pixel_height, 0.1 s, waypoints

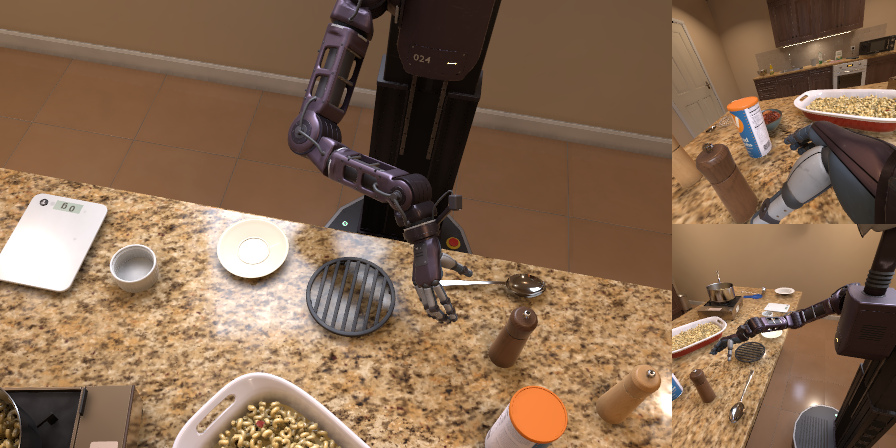R 256 1015 560, 71 62 -32, -41 0 -91, 81, tips 13 -10 103, 18 89 104, 3 90 105, -11 90 102, -24 88 86. Camera 1168, 3 82 57, 100 -4 0

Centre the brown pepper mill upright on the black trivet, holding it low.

R458294153499500501500r500500500
